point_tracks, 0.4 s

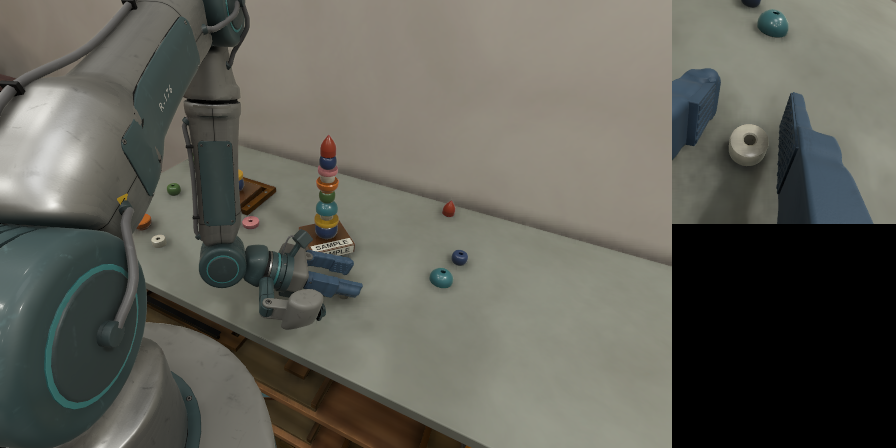R 33 121 730, 89 25 37, 16 60 -79, 48. Base. Camera 1352, 4 -80 -60
0: (293.5, 273.5, 0.686)
1: (348.8, 273.9, 0.757)
2: (355.6, 299.9, 0.703)
base: (0.000, 0.000, 0.000)

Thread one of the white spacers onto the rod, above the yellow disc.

0: (293.8, 279.4, 0.697)
1: (348.2, 279.1, 0.769)
2: (354.9, 305.1, 0.715)
